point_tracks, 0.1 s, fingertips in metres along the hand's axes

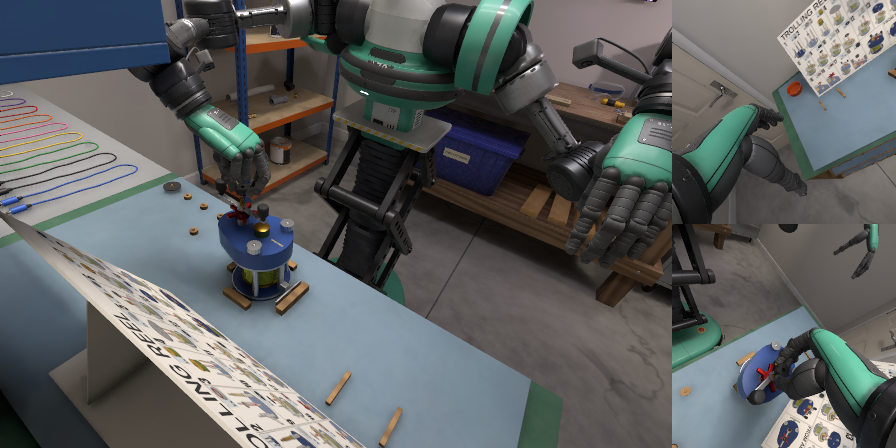R -159 -65 576, -10 79 60, 98 19 -9, 15, tips 14 33 124, 23 61 125, 7 64 125, -10 43 56, -22 42 51. L 308 0 425, -12 79 60, 56 -45 70, 96, tips 15 12 123, 21 -106 124, 4 -106 125, -13 -107 122, -28 -104 102. Base. Camera 525, 12 -79 -60
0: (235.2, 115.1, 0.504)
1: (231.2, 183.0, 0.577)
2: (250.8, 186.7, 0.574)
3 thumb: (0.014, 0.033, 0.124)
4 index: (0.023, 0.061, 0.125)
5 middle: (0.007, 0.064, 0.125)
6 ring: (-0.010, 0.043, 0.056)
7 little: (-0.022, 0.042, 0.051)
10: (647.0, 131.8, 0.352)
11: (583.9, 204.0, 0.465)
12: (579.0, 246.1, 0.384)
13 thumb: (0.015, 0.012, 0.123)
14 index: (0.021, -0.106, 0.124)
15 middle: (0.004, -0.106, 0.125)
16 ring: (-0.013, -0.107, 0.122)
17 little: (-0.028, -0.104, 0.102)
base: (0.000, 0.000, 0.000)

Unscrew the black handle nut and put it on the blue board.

0: (233.2, 108.7, 0.499)
1: (233.7, 178.6, 0.573)
2: (244.6, 181.4, 0.569)
3 thumb: (0.015, 0.041, 0.121)
4 index: (0.023, 0.058, 0.124)
5 middle: (0.007, 0.059, 0.124)
6 ring: (-0.011, 0.043, 0.056)
10: (646.9, 131.9, 0.352)
11: (583.9, 204.1, 0.465)
12: (578.9, 246.2, 0.384)
